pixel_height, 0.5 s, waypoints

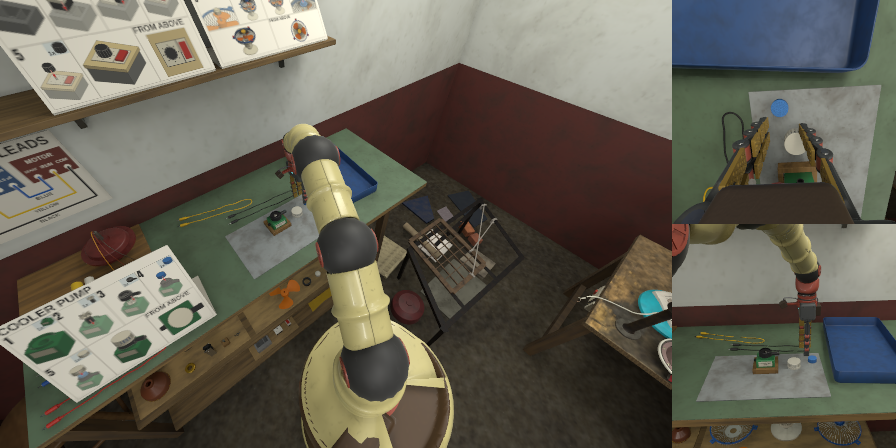R -155 852 838, 0 100 -1, 63 0 -78, 48. Camera 926, 0 78 62, 100 0 0

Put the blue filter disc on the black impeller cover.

R305195054501500499500
